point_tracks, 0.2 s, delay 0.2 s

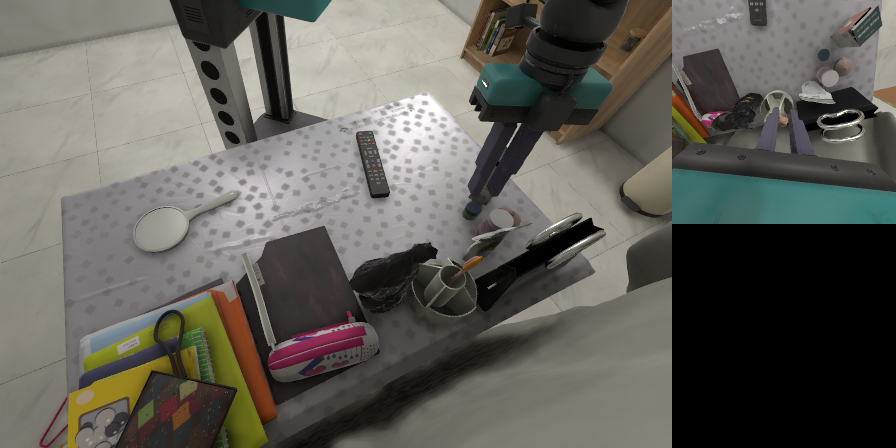R 222 -57 470, -5 64 77, 100 2 6, 18. Camera 608, 3 -52 -85
0: (526.1, 110.7, 0.378)
1: (471.9, 184.2, 0.469)
2: (496.9, 184.8, 0.471)

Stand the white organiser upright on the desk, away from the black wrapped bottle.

0: (506.5, 161.6, 0.420)
1: (458.4, 219.0, 0.511)
2: (482.4, 224.6, 0.507)
